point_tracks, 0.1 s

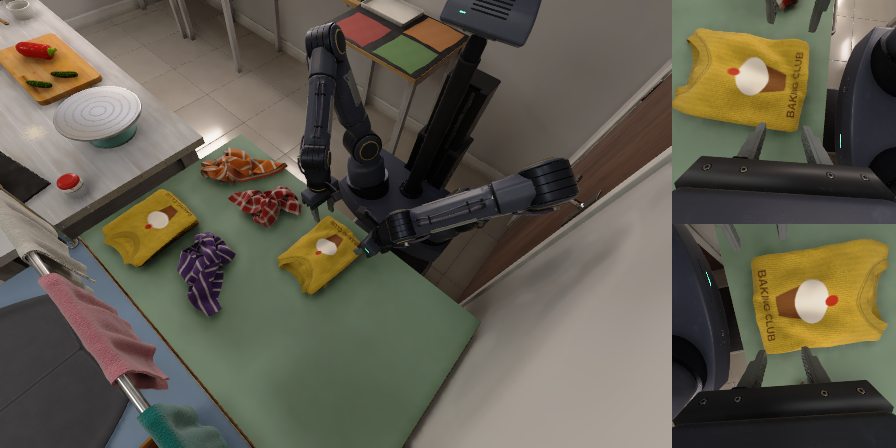R -39 -35 1022, 7 63 78, -73 56 -39, 49. L 84 63 981, -34 26 90, 65 -63 43, 50. Base. Camera 1747, 7 -51 -86
0: (318.7, 185.1, 0.929)
1: (330.8, 206.2, 1.035)
2: (314.6, 218.0, 1.008)
10: (380.9, 235.0, 0.873)
11: (369.3, 236.3, 0.996)
12: (355.2, 251.3, 0.966)
base: (0.000, 0.000, 0.000)

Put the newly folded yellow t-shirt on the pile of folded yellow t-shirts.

0: (321.1, 188.8, 0.947)
1: (332.6, 208.6, 1.054)
2: (318.2, 221.4, 1.025)
10: (378.2, 233.7, 0.891)
11: (367.1, 235.1, 1.014)
12: (353.2, 249.8, 0.984)
